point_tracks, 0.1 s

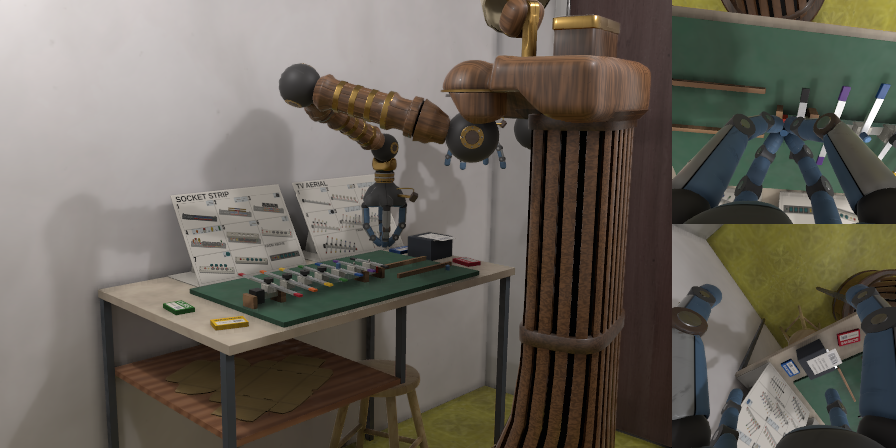R 516 -227 2759, 0 99 17, -54 14 -83, 195, tips 0 -110 179, 109 0 179, 0 109 179, -109 0 179. L 145 51 2242, 1 98 18, 6 18 -98, 9, tips 0 14 179, 14 0 179, 0 -14 179, -14 0 178. Base. Camera 573, 0 -98 -17
0: (474.7, 129.6, 2.739)
1: (484.6, 160.0, 2.848)
2: (462.1, 164.3, 2.670)
3: (0.000, -0.110, 0.179)
4: (0.109, 0.000, 0.179)
5: (0.000, 0.109, 0.179)
6: (-0.109, 0.000, 0.179)
10: (383.3, 200.6, 2.221)
11: (383.7, 240.8, 2.228)
12: (382.5, 238.9, 2.256)
13: (0.000, 0.014, 0.179)
14: (0.014, 0.000, 0.179)
15: (0.000, -0.014, 0.179)
16: (-0.014, 0.000, 0.178)
base: (0.000, 0.000, 0.000)

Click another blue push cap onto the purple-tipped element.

0: (474.7, 129.6, 2.738)
1: (484.6, 160.0, 2.848)
2: (462.1, 164.4, 2.670)
10: (368.4, 203.7, 2.203)
11: (368.2, 244.0, 2.214)
12: (367.8, 242.6, 2.234)
13: (0.000, 0.007, 0.175)
14: (0.003, 0.000, 0.173)
15: (0.001, -0.004, 0.173)
16: (-0.005, -0.001, 0.173)
